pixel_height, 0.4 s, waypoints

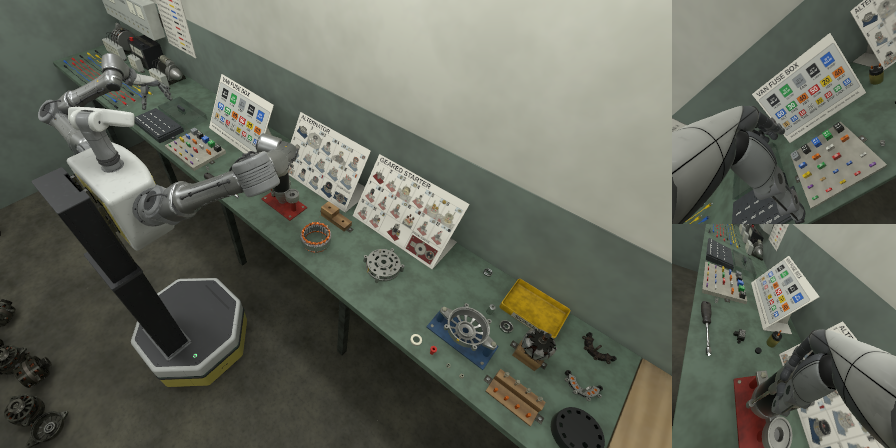R -255 1026 1178, -1 100 1, -12 -1 99, 0, tips 18 39 121, 20 60 122, 7 48 68, -11 47 60. L -803 949 1547, 0 100 0, -68 0 -74, 104, tips 9 10 133, 25 -112 135, 6 -113 135, -11 -113 131. Base. Camera 1254, 1 76 66, 100 -2 0

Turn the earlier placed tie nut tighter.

R269169230499510499500t500504499i500497498m500499500r500499500 L156101305500500500500 B500500500
